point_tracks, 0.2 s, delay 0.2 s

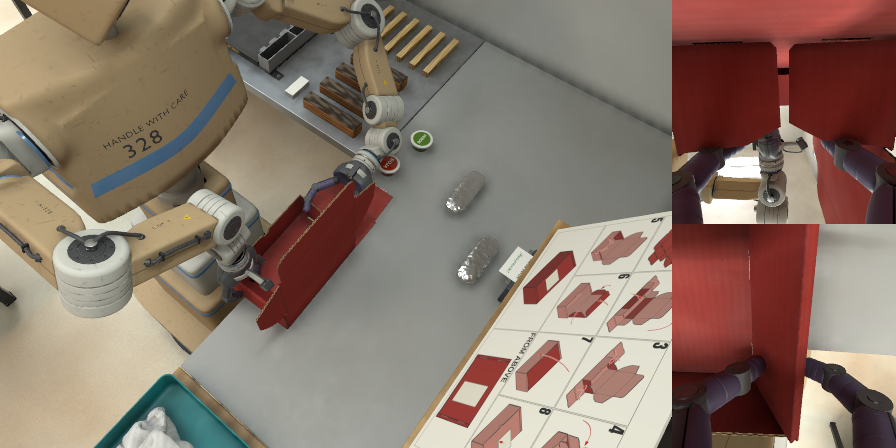R -191 132 1086, -1 46 89, -61 71 -37, 27, tips 0 -23 145, 0 21 145. L -28 -17 1135, -59 76 -28, 80 53 -28, 64, tips 0 40 146, 0 -41 146. Base. Camera 1070, -1 -48 -88
0: (235.4, 263.2, 0.979)
1: (252.3, 276.9, 1.095)
2: (237.3, 293.6, 1.078)
3: (0.000, -0.023, 0.145)
4: (0.000, 0.021, 0.145)
10: (353.9, 175.7, 1.169)
11: (337.6, 225.4, 1.124)
12: (307.4, 205.5, 1.147)
13: (0.000, 0.040, 0.146)
14: (0.000, -0.041, 0.146)
base: (0.000, 0.000, 0.000)

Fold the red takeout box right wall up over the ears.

0: (236.4, 265.0, 0.987)
1: (249.8, 282.3, 1.099)
2: (238.0, 295.1, 1.084)
3: (0.000, -0.018, 0.145)
4: (0.000, 0.015, 0.144)
10: (353.8, 177.0, 1.177)
11: (337.8, 226.7, 1.134)
12: (307.6, 206.8, 1.156)
13: (0.000, 0.041, 0.146)
14: (0.000, -0.040, 0.147)
